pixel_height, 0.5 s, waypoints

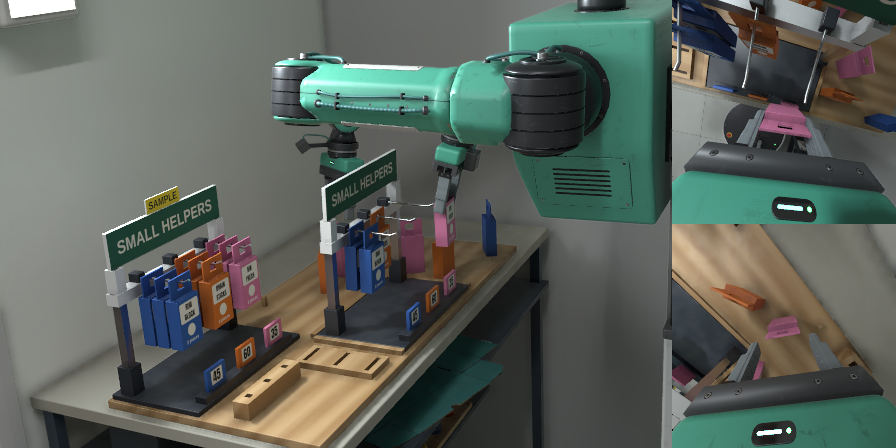R -36 566 1936, -12 99 -7, -51 0 86, 72. L 171 496 1702, -22 97 10, 40 -1 92, 55. Base. Camera 724, -2 29 96, 100 8 0

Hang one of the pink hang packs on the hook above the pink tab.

R339210158 L443214194501509502498 B500500500
